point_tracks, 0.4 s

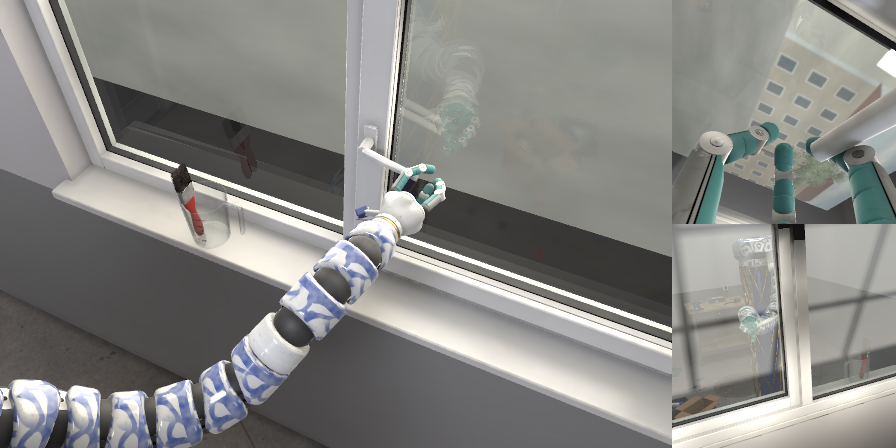R 185 -79 1112, 59 -56 58, 9 -67 -74, 22, tips 0 -14 146, 7 28 146, -12 7 147. Camera 1159, 0 -67 -74
0: (396.7, 216.3, 1.042)
1: (426.6, 190.3, 1.127)
2: (431.1, 174.9, 1.096)
3: (0.000, -0.014, 0.146)
4: (0.007, 0.028, 0.146)
5: (-0.012, 0.007, 0.147)

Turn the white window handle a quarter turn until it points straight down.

0: (379.4, 230.1, 1.089)
1: (405.9, 202.3, 1.176)
2: (413.7, 193.7, 1.150)
4: (0.013, -0.010, 0.143)
5: (-0.012, 0.007, 0.146)
